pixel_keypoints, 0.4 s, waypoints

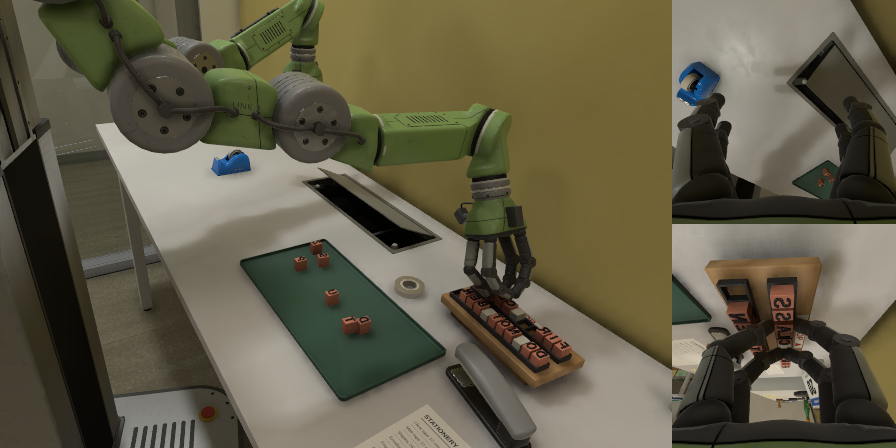R 268 106 747, 15 99 6, 90 -16 41, 17, tips 18 -16 146, 18 17 147, -18 6 143, -18 -7 143. L -87 -255 1171, -6 88 48, 95 20 -24, 126, tips 18 74 147, 18 -74 147, -18 -74 147, -18 74 147. Base. Camera 504, 6 -88 -48

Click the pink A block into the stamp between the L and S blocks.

R656485498655600496676592500t500495500i500504499m500503499r500497499 L466273500
